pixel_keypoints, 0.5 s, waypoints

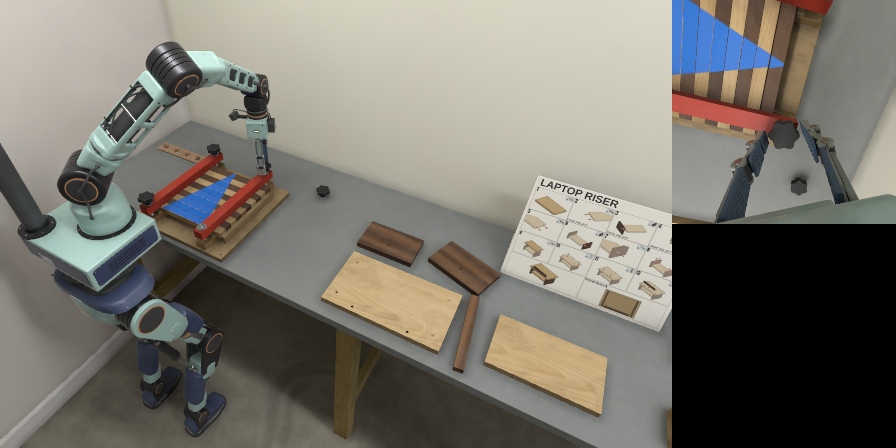R -246 -205 1476, -1 73 68, 0 -68 73, 57. Base. Camera 991, 2 -73 -68

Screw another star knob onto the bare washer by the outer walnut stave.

R423362500429418501425399499
